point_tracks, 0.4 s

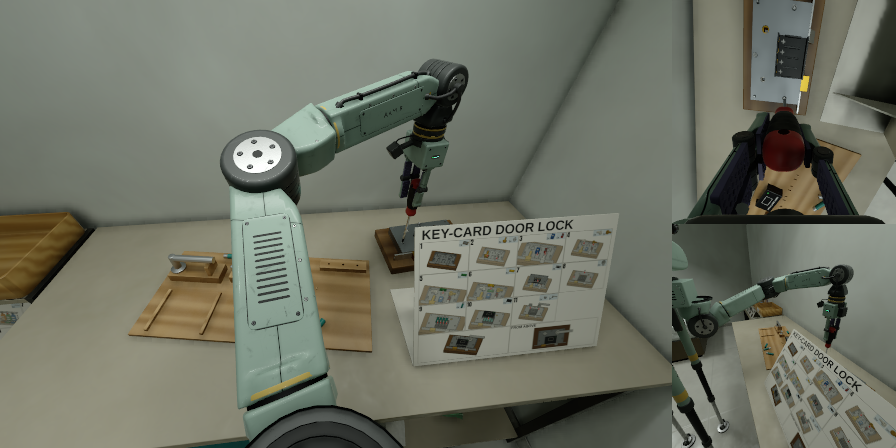R 187 -71 634, -1 75 66, 29 64 -71, 30. Base. Camera 1355, 0 -75 -66
0: (423.4, 147.2, 0.554)
1: (407.0, 188.0, 0.652)
2: (417.4, 199.6, 0.616)
base: (0.000, 0.000, 0.000)

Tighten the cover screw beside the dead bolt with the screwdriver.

0: (424.1, 147.4, 0.552)
1: (404.1, 192.6, 0.636)
2: (421.5, 195.3, 0.628)
